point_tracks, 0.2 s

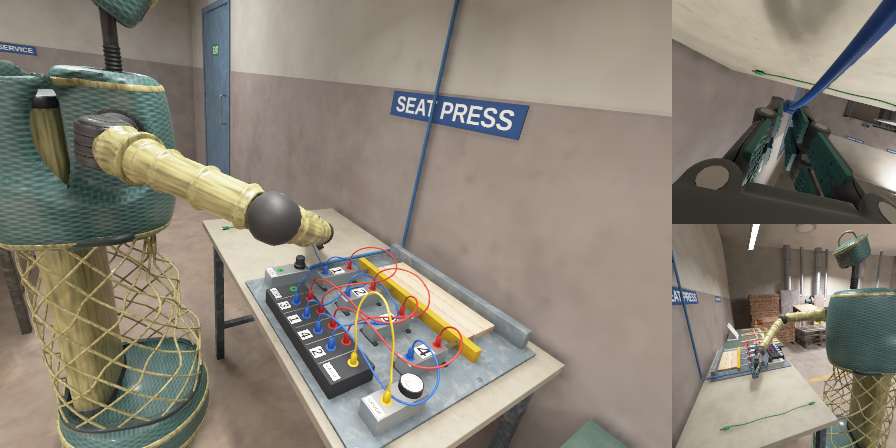R -113 4 1396, -27 -11 96, -96 -1 -27, 14. Base. Camera 649, 12 -92 -38
0: (314.1, 227.6, 1.282)
1: (312.1, 224.0, 1.401)
2: (304.2, 223.9, 1.392)
base: (0.000, 0.000, 0.000)

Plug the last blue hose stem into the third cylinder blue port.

0: (314.4, 226.0, 1.277)
1: (310.7, 222.7, 1.395)
2: (306.0, 222.6, 1.389)
